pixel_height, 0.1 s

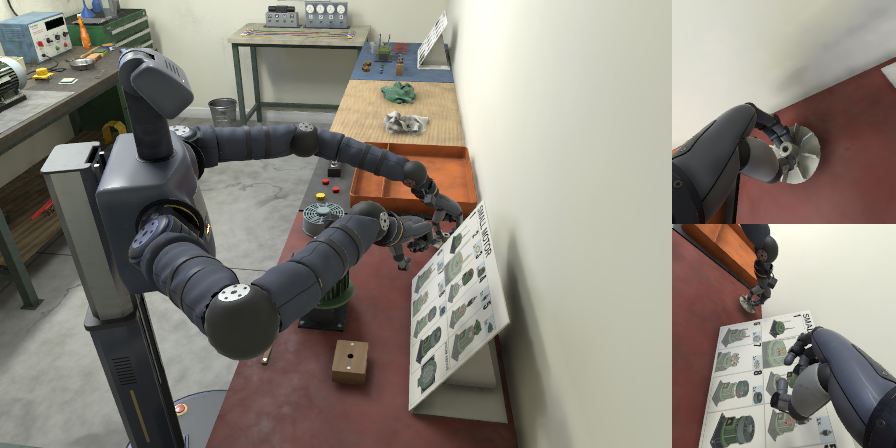R 154 631 853, 34 94 8, 49 -24 84, 10, tips 17 29 106, 18 64 108, 7 43 74, -10 41 66, -22 39 60. L 308 823 1228, 0 100 0, -99 0 -12, 14, tips 15 -33 123, 24 -62 125, 6 -62 124, -10 -41 57, -22 -41 52. Base. Camera 873, -1 54 84, 100 1 0

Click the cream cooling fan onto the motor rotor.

R412258243t500499501i500500500m500500500r500500500l500500499 L442223094500500500486t501483494i498511496m500507497r499499499l500500500 B500500500
